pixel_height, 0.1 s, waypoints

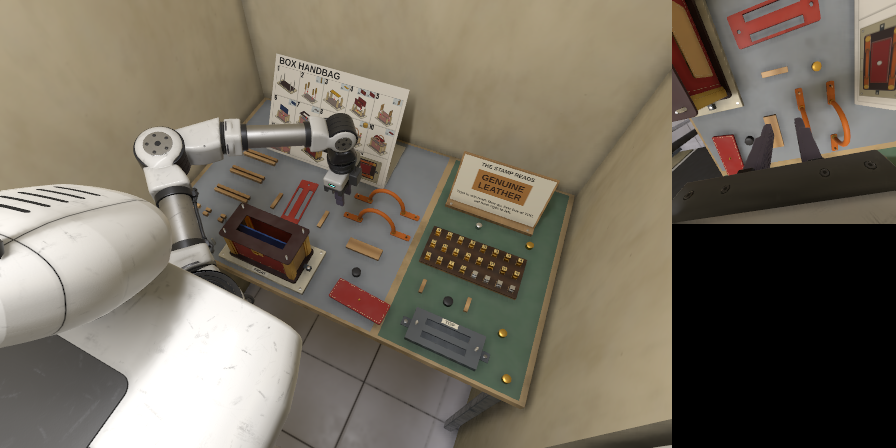R -17 857 643, 0 100 -1, 44 0 90, 30. Base. Camera 1007, -4 84 54, 100 4 0

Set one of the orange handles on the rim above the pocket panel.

R363187142501501500500 B499500500
